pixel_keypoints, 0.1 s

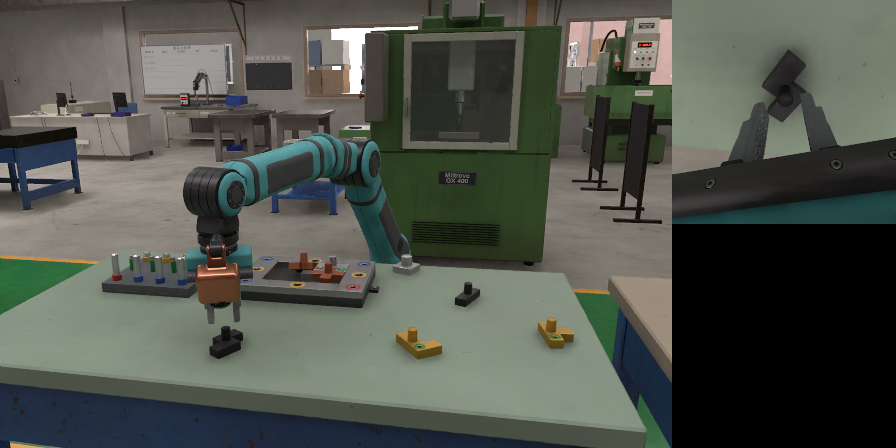R -201 163 1022, 2 97 26, 99 -6 15, 34. Camera 1331, -1 -97 -26

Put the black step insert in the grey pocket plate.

R383542501
